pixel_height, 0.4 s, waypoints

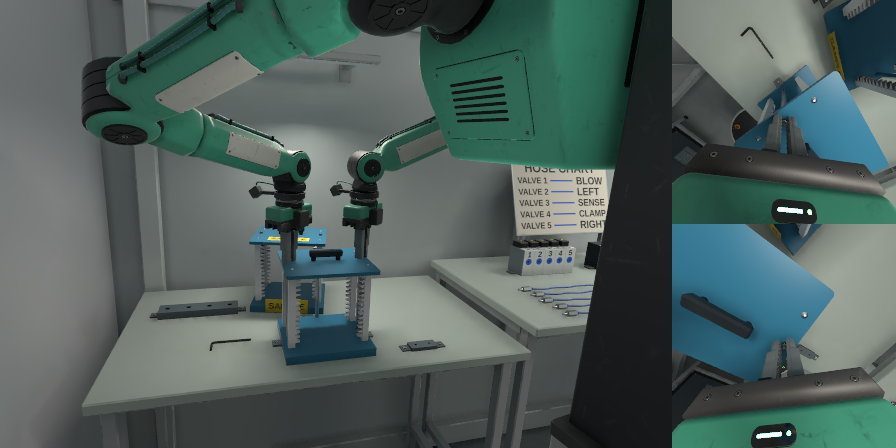R 71 276 918, 0 100 1, 55 0 83, 9. L -100 277 875, -1 100 0, 56 0 83, 9. Base. Camera 499, 1 22 98, 100 -3 0

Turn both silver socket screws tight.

R360252222500535500491 L288255221500535500491 B500500500
